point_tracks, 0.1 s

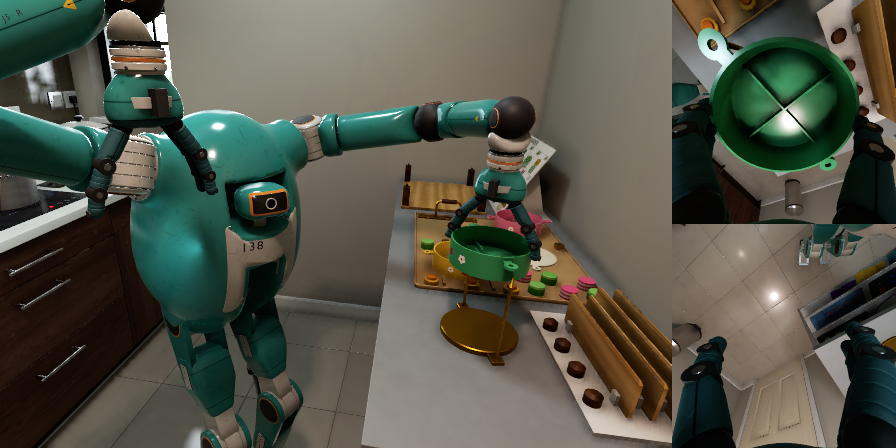R -234 -40 537, -3 93 36, 66 -25 71, 126, tips 0 -75 146, 12 74 147, -12 74 147. L 299 35 794, 0 92 40, 75 26 -61, 126, tips 0 82 141, 12 -80 143, -12 -80 143. Base. Camera 519, 3 -93 -36
0: (143.0, 96.2, 0.494)
1: (95.6, 204.5, 0.485)
2: (205.0, 182.0, 0.589)
3: (0.000, -0.075, 0.146)
4: (0.012, 0.074, 0.147)
5: (-0.012, 0.074, 0.147)
10: (500.1, 181.3, 0.747)
11: (529.2, 252.6, 0.750)
12: (454.9, 230.5, 0.839)
13: (0.000, 0.082, 0.141)
14: (0.012, -0.080, 0.143)
15: (-0.012, -0.080, 0.143)
base: (0.000, 0.000, 0.000)

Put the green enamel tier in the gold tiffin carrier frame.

0: (142.7, 96.1, 0.494)
1: (95.4, 204.4, 0.485)
2: (204.8, 181.9, 0.589)
10: (501.6, 185.3, 0.751)
11: (530.8, 256.3, 0.753)
12: (456.5, 234.3, 0.842)
13: (0.000, 0.054, 0.150)
14: (0.012, -0.058, 0.150)
15: (-0.012, -0.057, 0.151)
